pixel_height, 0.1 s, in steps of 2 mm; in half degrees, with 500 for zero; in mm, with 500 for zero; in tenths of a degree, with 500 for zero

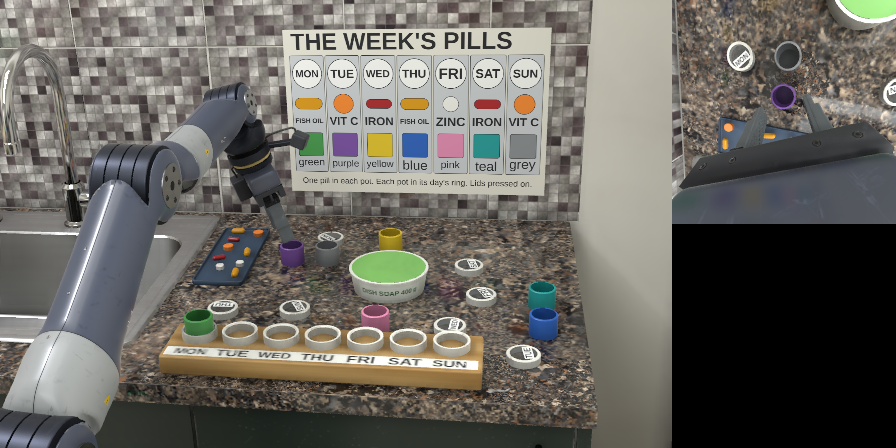R -116 611 1455, 29 95 10, 29 1 -96, 54. Base. Camera 1535, -2 39 92, 100 4 0

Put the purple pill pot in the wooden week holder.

R285236452 B500500500
